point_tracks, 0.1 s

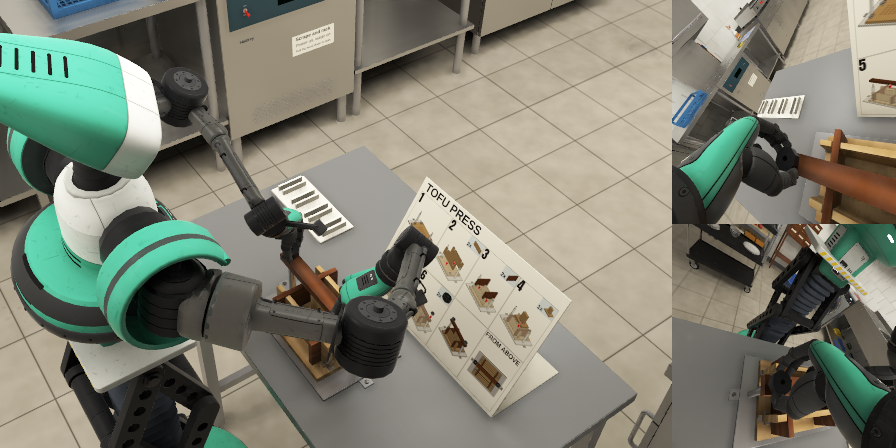R 45 200 1580, -1 71 71, -99 10 -11, 30, tips 14 25 124, 24 69 125, 6 70 125, -10 40 65, -21 39 59. L -96 55 1727, -1 71 70, -23 68 -69, 30, tips 16 -24 124, 24 -68 125, 6 -68 125, -10 -40 64, -21 -39 58. Base. Camera 1409, 1 -71 -70
0: (359.6, 284.9, 1.495)
1: (370.3, 323.3, 1.583)
2: (345.3, 326.2, 1.577)
3: (0.014, 0.025, 0.124)
4: (0.024, 0.069, 0.125)
5: (0.006, 0.070, 0.125)
6: (-0.010, 0.040, 0.065)
7: (-0.021, 0.039, 0.059)
10: (288.2, 208.1, 1.643)
11: (287.1, 256.7, 1.710)
12: (293.3, 240.4, 1.745)
13: (0.016, -0.024, 0.124)
14: (0.024, -0.068, 0.125)
15: (0.006, -0.068, 0.125)
16: (-0.010, -0.040, 0.064)
17: (-0.021, -0.039, 0.058)
base: (0.000, 0.000, 0.000)

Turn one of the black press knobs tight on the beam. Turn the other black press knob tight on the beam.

0: (359.6, 285.3, 1.494)
1: (366.2, 327.2, 1.576)
2: (349.5, 323.0, 1.582)
3: (0.017, 0.038, 0.121)
4: (0.023, 0.060, 0.123)
5: (0.006, 0.064, 0.123)
6: (-0.010, 0.040, 0.062)
7: (-0.020, 0.039, 0.056)
10: (288.0, 207.6, 1.643)
11: (284.6, 252.4, 1.718)
12: (295.1, 243.7, 1.737)
13: (0.016, -0.042, 0.119)
14: (0.023, -0.059, 0.122)
15: (0.006, -0.060, 0.121)
16: (-0.010, -0.040, 0.061)
17: (-0.020, -0.039, 0.055)
